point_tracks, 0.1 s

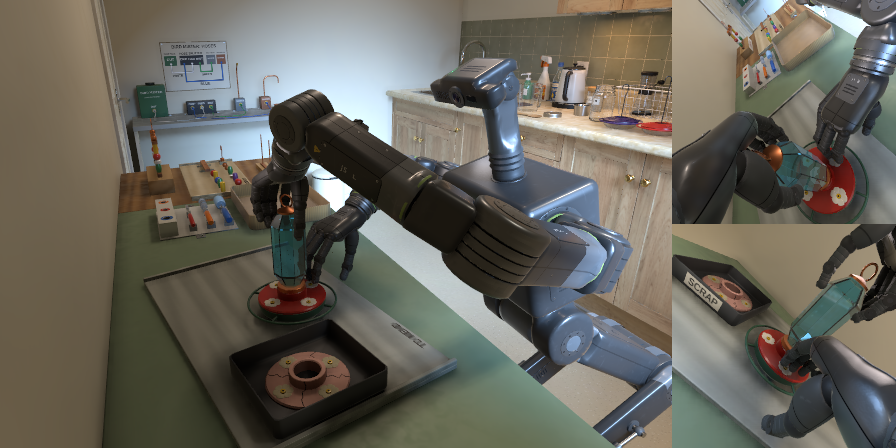R -13 98 929, -21 97 14, -69 -5 -73, 68, tips 15 5 125, 21 88 126, 4 88 126, -12 89 122, -27 89 109. L -79 3 825, 1 93 37, 46 32 -83, 56, tips 15 -13 124, 22 -84 125, 4 -84 126, -13 -78 122, -27 -78 109. Base. Camera 1332, -2 -93 -37
0: (341.7, 213.7, 0.912)
1: (343.7, 273.0, 0.961)
2: (312.2, 274.4, 0.897)
3: (0.015, 0.005, 0.125)
4: (0.021, 0.088, 0.126)
5: (0.004, 0.088, 0.126)
6: (-0.012, 0.089, 0.122)
7: (-0.027, 0.089, 0.109)
10: (285.7, 156.1, 0.781)
11: (298.1, 231.9, 0.793)
12: (281.2, 217.6, 0.856)
13: (0.015, -0.013, 0.124)
14: (0.022, -0.084, 0.125)
15: (0.004, -0.084, 0.126)
16: (-0.013, -0.078, 0.122)
17: (-0.027, -0.078, 0.109)
base: (0.000, 0.000, 0.000)

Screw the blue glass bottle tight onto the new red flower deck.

0: (341.4, 201.5, 0.905)
1: (343.3, 261.8, 0.954)
2: (311.6, 262.4, 0.890)
3: (0.015, 0.006, 0.125)
4: (0.021, 0.089, 0.126)
7: (-0.027, 0.091, 0.108)
10: (285.2, 134.0, 0.768)
11: (301.6, 212.4, 0.776)
12: (276.3, 197.7, 0.848)
13: (0.015, -0.002, 0.124)
14: (0.021, -0.094, 0.125)
15: (0.004, -0.093, 0.126)
16: (-0.013, -0.091, 0.122)
17: (-0.027, -0.091, 0.108)
